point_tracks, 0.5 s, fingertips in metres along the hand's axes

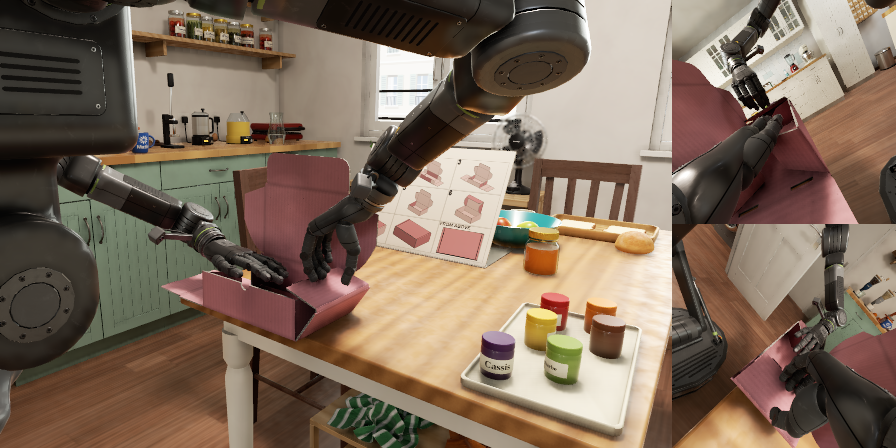R -6 83 791, 2 96 27, -91 -9 40, 35, tips 15 24 124, 21 78 125, 4 70 125, -12 70 121, -27 72 109. L -180 148 924, 29 94 -17, -74 33 59, 27, tips 52 -104 74, 27 -143 96, 5 -150 106, -18 -145 98, -40 -122 85. Base. Camera 353, 1 -97 -22
0: (329.3, 202.4, 0.759)
1: (346.8, 276.5, 0.780)
2: (316.1, 272.1, 0.802)
3 thumb: (0.015, 0.024, 0.124)
4 index: (0.021, 0.078, 0.125)
5 middle: (0.004, 0.070, 0.125)
6 ring: (-0.012, 0.070, 0.121)
7 little: (-0.027, 0.072, 0.109)
10: (224.1, 241.2, 0.944)
11: (232.4, 304.0, 0.937)
12: (248.0, 298.0, 0.910)
13 thumb: (0.052, -0.104, 0.074)
14 index: (0.027, -0.143, 0.096)
15 middle: (0.005, -0.150, 0.106)
16 ring: (-0.018, -0.145, 0.098)
17 little: (-0.040, -0.122, 0.085)
base: (0.000, 0.000, 0.000)

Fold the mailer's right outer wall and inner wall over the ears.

0: (329.2, 202.5, 0.759)
1: (346.7, 276.6, 0.780)
2: (316.0, 272.2, 0.802)
6 ring: (-0.013, 0.070, 0.122)
10: (222.9, 243.6, 0.943)
11: (231.1, 306.5, 0.937)
12: (246.8, 300.6, 0.909)
13 thumb: (0.054, -0.104, 0.076)
14 index: (0.027, -0.144, 0.096)
15 middle: (0.004, -0.153, 0.102)
16 ring: (-0.018, -0.145, 0.097)
17 little: (-0.040, -0.123, 0.085)
